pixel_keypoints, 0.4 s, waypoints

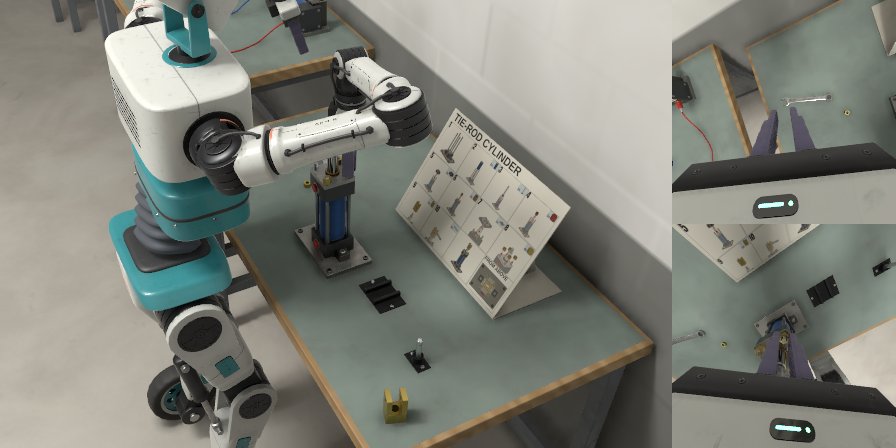R 29 -122 1727, -1 76 65, -20 63 -75, 16. L -89 -461 2028, 24 56 79, 28 74 -61, 23. Base. Camera 1278, 1 -76 -65

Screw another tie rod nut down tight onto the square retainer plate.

R513346500515406503510425496 L451178500 B500500500
